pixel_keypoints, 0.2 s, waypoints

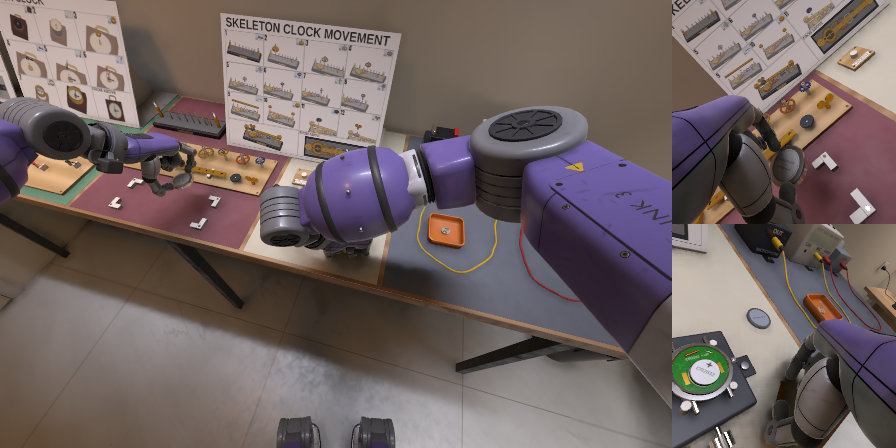R 25 55 567, 2 55 84, 94 -29 16, 15, tips 17 26 107, 17 68 108, 6 43 74, -10 41 65. L -328 -90 566, 0 56 83, -42 75 -51, 24, tips 16 -20 107, 17 -73 108, 6 -45 63, -10 -43 56. Base. Camera 1307, 0 -56 -83

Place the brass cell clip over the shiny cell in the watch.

R514493511503544508521535509t500500500i500500500m500500500r500500500 L313364500341442507351428493t501495499i501505498m500500500r500500500
